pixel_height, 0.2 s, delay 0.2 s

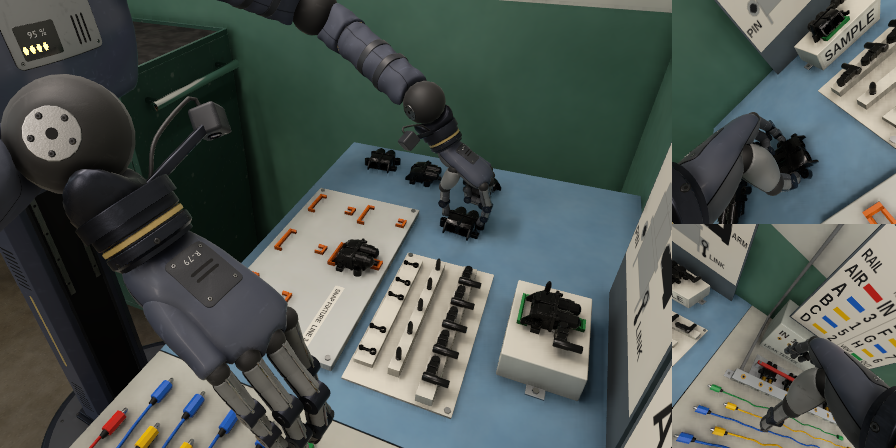R -69 329 245, 0 100 0, 87 0 -50, 96, tips 15 -12 123, 21 106 124, 4 106 125, -13 107 122, -28 104 102. L 230 536 766, 0 100 0, -85 0 53, 33, tips 15 -14 124, 15 -79 125, 6 -44 70, -9 -40 62, -21 -40 56. Base. Camera 552, -1 59 81, 100 2 0

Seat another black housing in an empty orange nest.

R255381223t500500500 L462207032500502500485t501477496i502523496m500500495r500499496l500499497 B500500500
